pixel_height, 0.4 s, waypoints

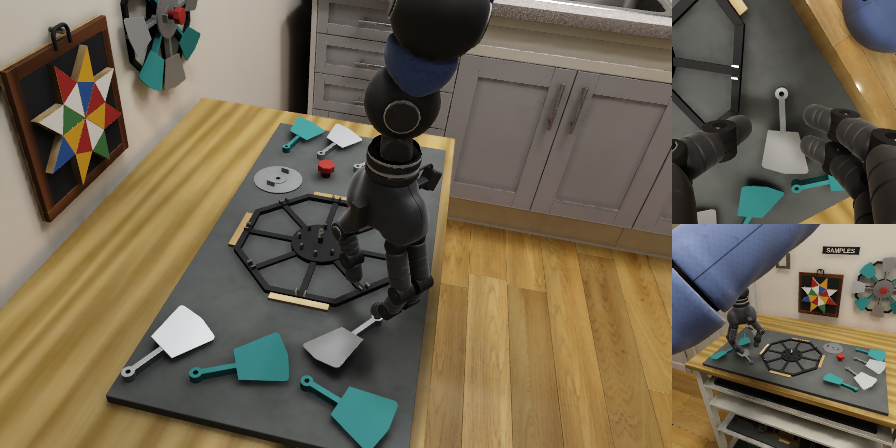R 86 511 533, 1 100 1, 61 0 -79, 45, tips 0 -41 177, 15 26 178, -15 26 178. Base. Camera 609, 4 61 79, 100 -7 0

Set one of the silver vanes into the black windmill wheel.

R373289093500500500475t500520500i500494500m500494500 B500500500
